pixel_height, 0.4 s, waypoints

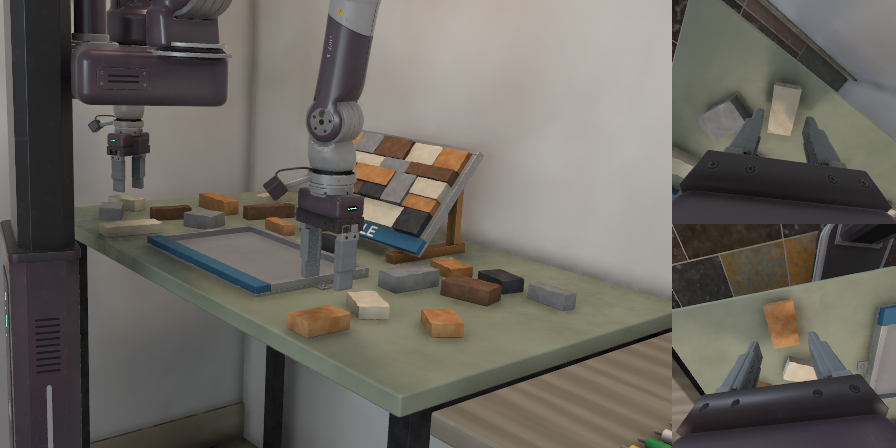R 3 332 1155, 0 100 0, -63 0 78, 65. L -469 356 1918, -1 100 0, 45 0 89, 55. Base. Camera 413, 1 22 98, 100 -5 0

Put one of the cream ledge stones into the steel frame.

R325274081 L127195030500500500500 B500500500
